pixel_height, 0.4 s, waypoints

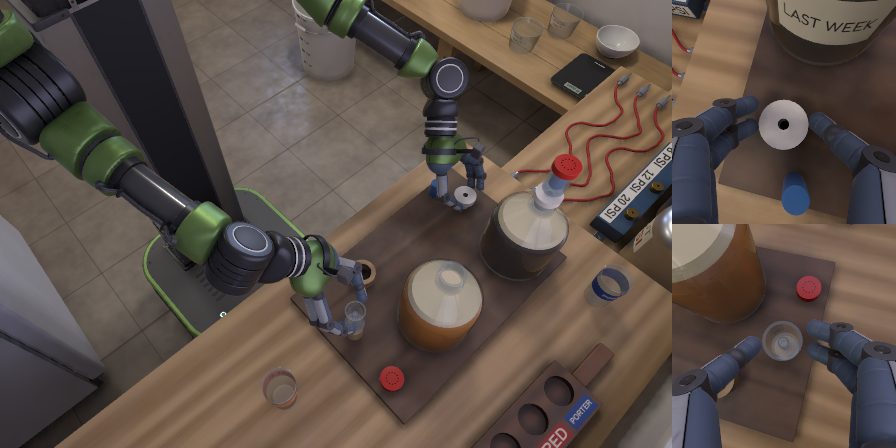R 17 738 283, 52 80 -29, -48 0 -88, 41, tips 0 -29 145, 12 29 146, -12 29 146. L 255 803 557, 49 82 -31, -63 9 -77, 45, tips 0 32 146, 12 -31 147, -12 -31 147. Base. Camera 853, -1 86 52, 100 1 0

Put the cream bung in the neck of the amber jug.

R351311105500500500486t500507500i500493500m500493500 L465194047500499500491t500494499i500505499m500505499 B500500500
